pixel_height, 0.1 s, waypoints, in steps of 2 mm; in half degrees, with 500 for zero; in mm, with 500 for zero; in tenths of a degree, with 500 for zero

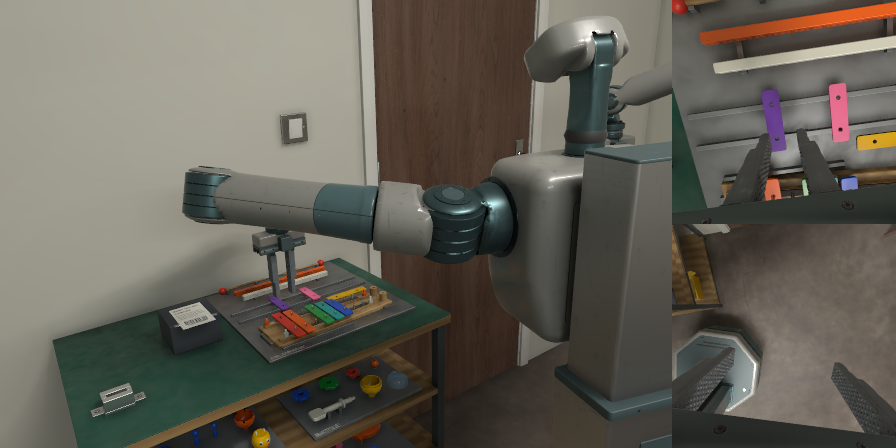R 688 389 1339, 0 100 0, 97 0 26, 128. L -169 563 1250, 1 100 0, 84 0 55, 34. Base. Camera 1421, -2 30 95, 100 6 0

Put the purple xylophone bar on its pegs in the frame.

R602199516 L276289428501500501500 B500500499
